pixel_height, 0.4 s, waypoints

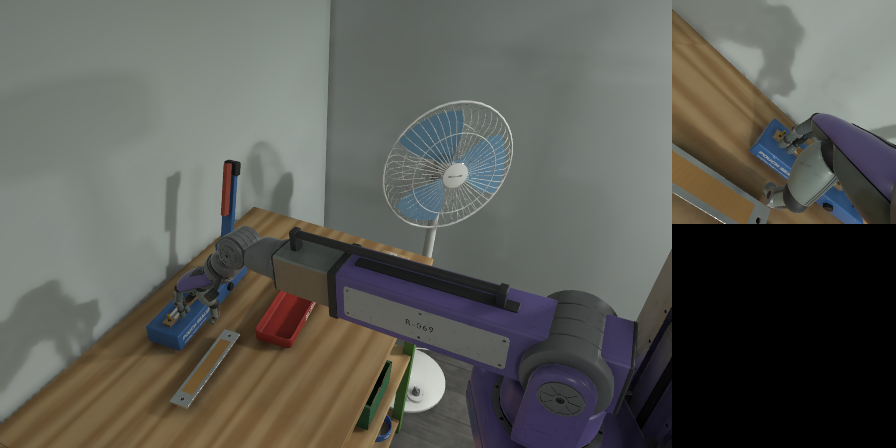R -267 763 777, 0 100 0, -94 0 34, 52, tips 15 14 122, 23 81 123, 6 81 123, -9 32 78, -19 33 70. Base. Camera 860, 2 56 83, 100 -4 0

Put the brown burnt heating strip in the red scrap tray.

R190279103500501500501t500500500i500500500m500500500r500500499l500500500 B500500500
